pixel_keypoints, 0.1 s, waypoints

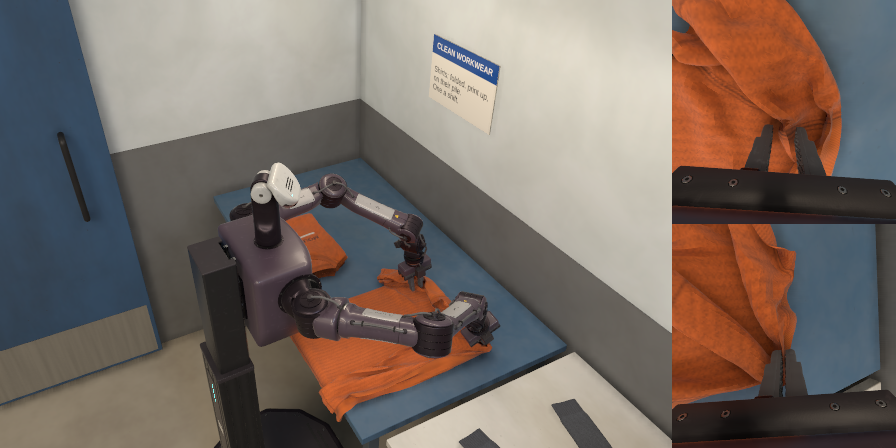R 473 366 1855, 36 49 79, 81 -59 0, 3. L 288 221 2103, 14 77 63, 88 -39 28, 24. Base. Camera 2237, -1 -81 -58

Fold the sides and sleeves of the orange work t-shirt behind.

R641649500645673500649668500 L577555501583588500574594502 B500500500
